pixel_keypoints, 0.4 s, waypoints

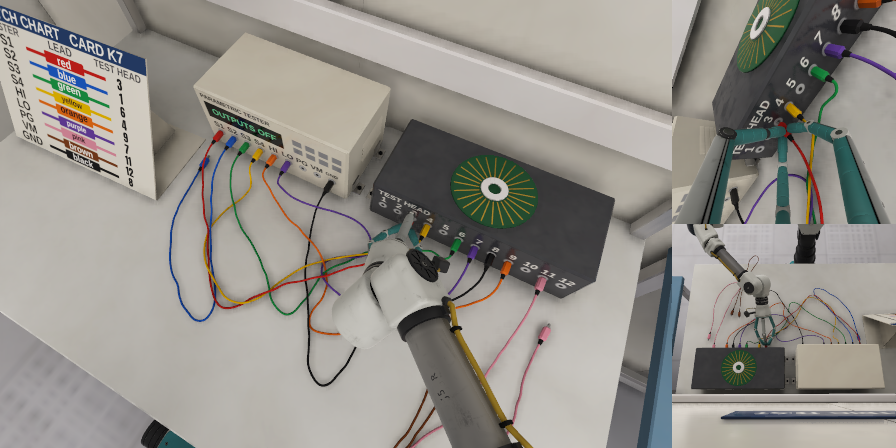R 140 8 742, 33 -36 87, -25 86 45, 5, tips 0 -4 196, 10 6 199, -11 4 199. Base. Camera 724, 0 -45 -89

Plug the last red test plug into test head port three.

R556548497570503499567515495t500502500i487492496m515494495 B500500500
